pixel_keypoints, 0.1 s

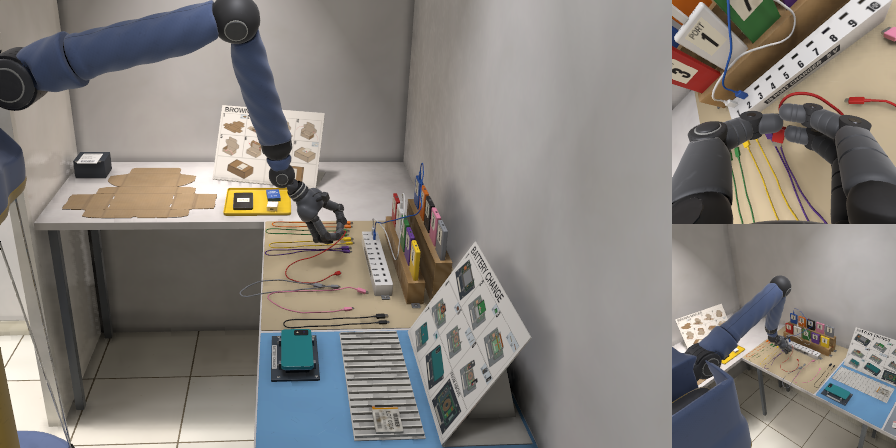R 12 30 2150, 65 66 38, -43 73 -53, 0, tips 0 -13 159, 15 4 158, -15 12 161. Base. Camera 1012, 3 -91 -42

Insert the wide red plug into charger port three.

R474478504505507502505513501t500507496i500497498m500492497
